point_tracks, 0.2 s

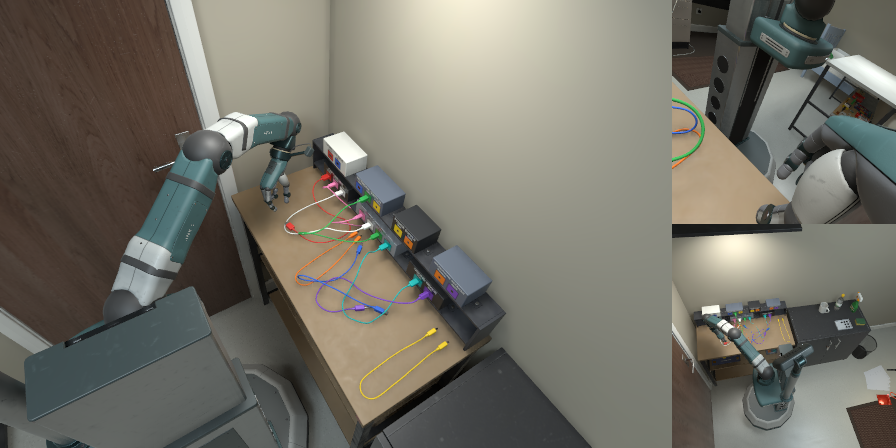R -171 -63 1142, 18 77 62, -69 54 -48, 19, tips 15 23 124, 15 70 125, 7 44 74. Base. Camera 977, 3 -65 -76
0: (268.1, 169.3, 1.068)
1: (284.1, 199.4, 1.152)
2: (274.5, 205.9, 1.133)
3: (0.015, 0.023, 0.124)
4: (0.015, 0.070, 0.125)
5: (0.007, 0.044, 0.074)
base: (0.000, 0.000, 0.000)

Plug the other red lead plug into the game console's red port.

0: (268.3, 169.4, 1.067)
1: (284.3, 199.5, 1.151)
2: (274.7, 206.1, 1.132)
base: (0.019, 0.000, -0.002)
